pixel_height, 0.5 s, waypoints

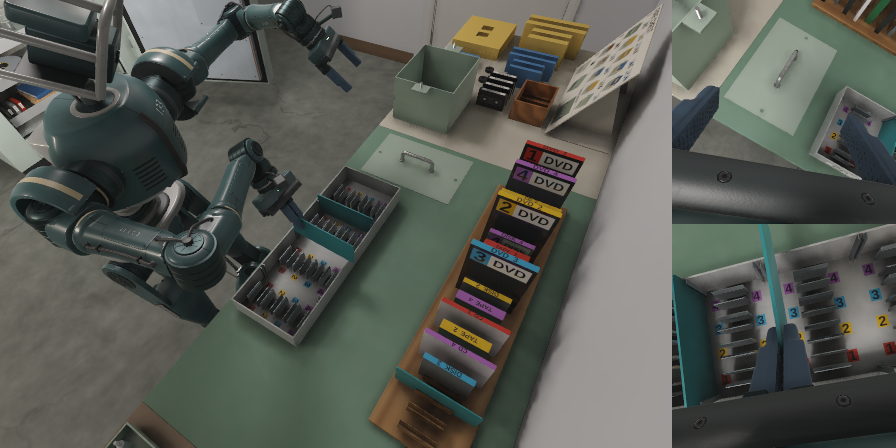R -137 757 584, 50 80 -33, -55 0 -84, 3. L 0 599 960, 68 71 -17, -24 0 -97, 110. Base. Camera 892, -6 79 61, 100 7 0

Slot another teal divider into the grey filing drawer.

R298211136500500500497 L350073293500500500500 B500500500
